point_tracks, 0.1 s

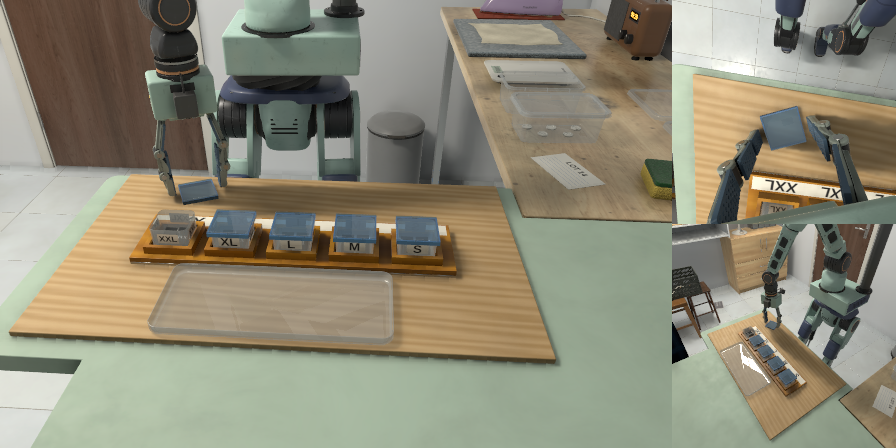R -237 -78 923, 0 83 56, 94 -20 29, 73. Base. Camera 492, 0 -83 -56
0: (184.0, 110.4, 0.856)
1: (167.0, 182.1, 0.909)
2: (222.5, 172.5, 0.937)
base: (0.000, 0.000, 0.000)

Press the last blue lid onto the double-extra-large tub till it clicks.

0: (184.6, 114.0, 0.859)
1: (167.6, 185.2, 0.913)
2: (222.9, 175.6, 0.940)
